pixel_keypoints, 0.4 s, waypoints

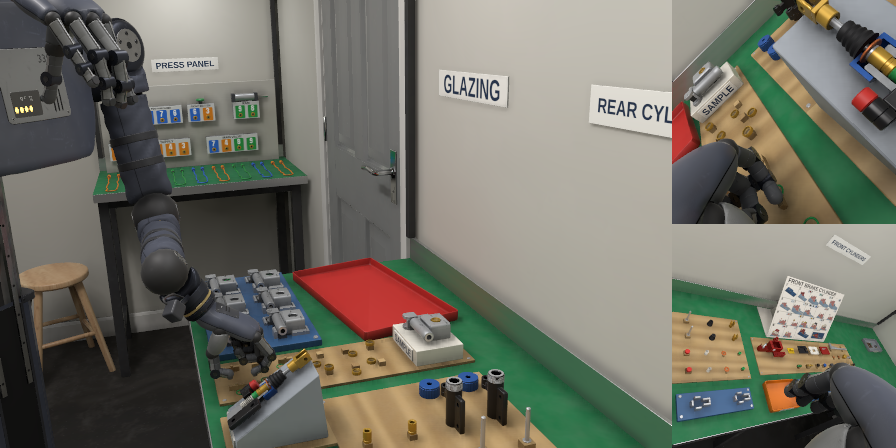R -278 -145 746, 3 96 27, 90 9 -43, 96, tips 15 -12 123, 21 106 124, 4 106 125, -13 107 122, -28 104 102. L -155 256 1115, 5 96 29, -99 10 -13, 15, tips 17 -26 107, 17 -68 108, 7 -44 74, -10 -41 66, -21 -39 59. Base. Camera 566, -3 -96 -27

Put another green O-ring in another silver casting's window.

R236140501 L400648498394749497418744498t500500500i500500500m500500500r500500500l499500499 B500500500
